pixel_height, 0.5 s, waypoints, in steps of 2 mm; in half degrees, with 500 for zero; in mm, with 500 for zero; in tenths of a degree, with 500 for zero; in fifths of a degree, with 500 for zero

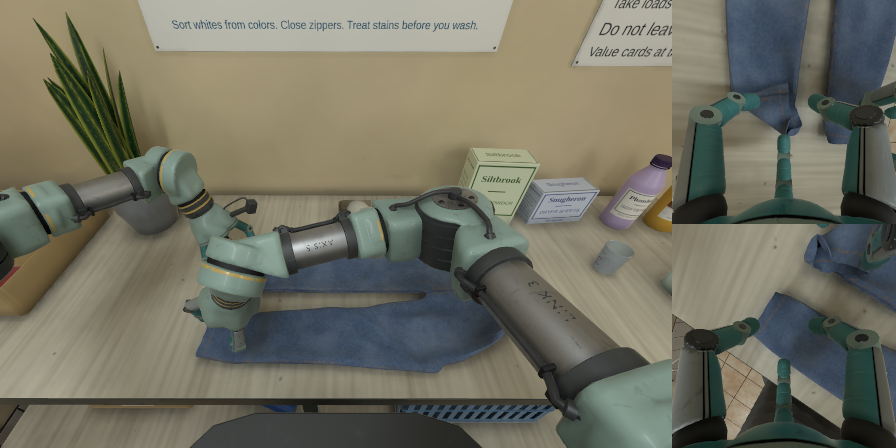R -203 512 300, -33 92 22, 94 33 4, 63, tips 0 -39 146, 34 20 146, -34 20 146. L -204 512 439, 37 92 -9, 56 -30 -77, 62, tips 0 39 146, 34 -20 146, -34 -20 146. Base. Head 0 42. Camera 1449, 0 67 74, 100 0 0

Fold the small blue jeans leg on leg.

R223315488496499499499t500500500i500500500m500500500 L236240489508498509499t500501500i500500500m500500500 B500500500
